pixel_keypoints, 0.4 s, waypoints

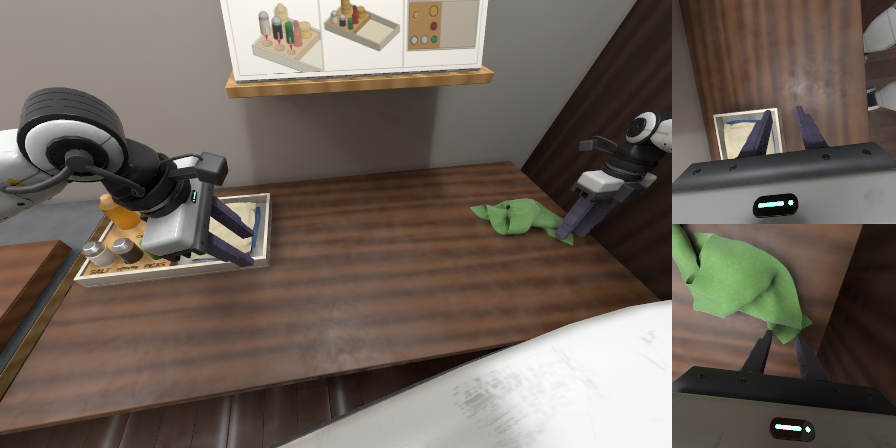R 599 20 617, 2 76 65, 99 -11 10, 43. L -163 40 433, 23 45 86, 15 86 -49, 45. Base. Head -19 49. Camera 1303, 0 -66 -75

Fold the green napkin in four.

R762457517719517515741512515 L360483500 B500500500 E501500
